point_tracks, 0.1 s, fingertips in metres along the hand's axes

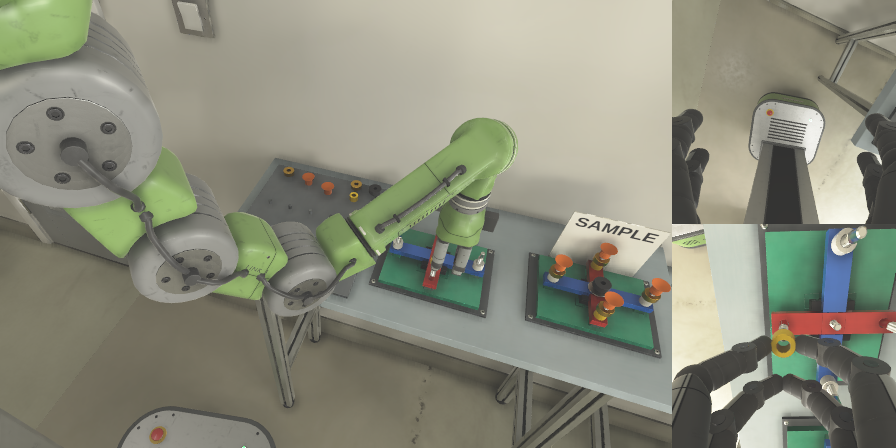R 201 66 774, 0 67 74, 33 -70 64, 15, tips 18 -16 146, 18 16 146, -18 4 146, -18 -7 146. L -433 -107 842, -1 67 74, 100 -1 2, 126, tips 18 74 147, 18 -74 147, -18 -74 147, -18 74 147. Base. Camera 721, 0 -67 -74
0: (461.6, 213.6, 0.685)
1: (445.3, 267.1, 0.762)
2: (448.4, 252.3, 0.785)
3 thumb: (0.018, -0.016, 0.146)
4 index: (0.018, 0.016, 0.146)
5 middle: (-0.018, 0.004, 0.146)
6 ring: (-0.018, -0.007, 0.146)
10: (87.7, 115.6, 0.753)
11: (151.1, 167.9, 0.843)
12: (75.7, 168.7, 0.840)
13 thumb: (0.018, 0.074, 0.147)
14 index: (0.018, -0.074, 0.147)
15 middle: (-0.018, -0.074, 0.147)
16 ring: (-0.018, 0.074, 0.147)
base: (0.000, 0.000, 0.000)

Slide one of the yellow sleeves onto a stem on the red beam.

0: (460.7, 214.1, 0.686)
1: (445.3, 264.3, 0.769)
2: (447.1, 255.7, 0.782)
3 thumb: (0.018, -0.010, 0.144)
4 index: (0.018, 0.007, 0.143)
5 middle: (-0.018, -0.004, 0.142)
6 ring: (-0.018, 0.001, 0.143)
10: (87.6, 115.6, 0.753)
11: (151.0, 167.8, 0.843)
12: (75.6, 168.6, 0.841)
